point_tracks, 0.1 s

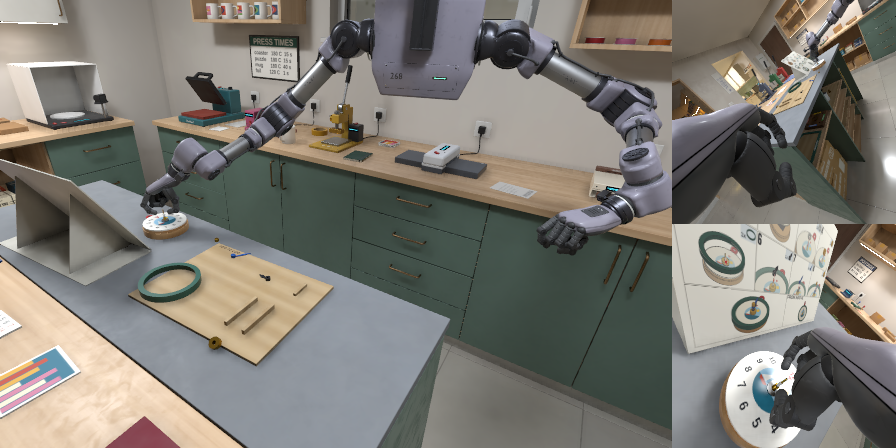R -543 -30 1167, -5 91 42, -100 -4 -3, 15, tips 15 25 108, 23 68 110, 5 44 74, -11 40 66, -27 38 59. L 490 63 843, -36 85 40, 93 28 25, 10, tips 15 -29 108, 22 -64 109, 5 -44 74, -11 -40 66, -27 -38 59. Base. Camera 1453, 2 -89 -46
0: (156.2, 176.7, 1.117)
1: (167.9, 213.6, 1.168)
2: (156.4, 213.1, 1.167)
3: (0.015, 0.025, 0.108)
4: (0.023, 0.068, 0.110)
5: (0.005, 0.044, 0.074)
6: (-0.011, 0.040, 0.066)
7: (-0.027, 0.038, 0.059)
10: (583.9, 205.1, 0.795)
11: (556.1, 252.5, 0.846)
12: (545.8, 249.2, 0.839)
13: (0.015, -0.029, 0.108)
14: (0.022, -0.064, 0.109)
15: (0.005, -0.044, 0.074)
16: (-0.011, -0.040, 0.066)
17: (-0.027, -0.038, 0.059)
base: (0.000, 0.000, 0.000)

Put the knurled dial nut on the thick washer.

0: (155.7, 168.9, 1.105)
1: (167.7, 206.4, 1.156)
2: (156.0, 206.2, 1.154)
5: (0.005, 0.044, 0.073)
6: (-0.012, 0.041, 0.066)
7: (-0.027, 0.038, 0.060)
10: (583.8, 205.1, 0.795)
11: (556.0, 252.5, 0.846)
12: (545.7, 249.1, 0.839)
14: (0.022, -0.063, 0.109)
16: (-0.011, -0.039, 0.066)
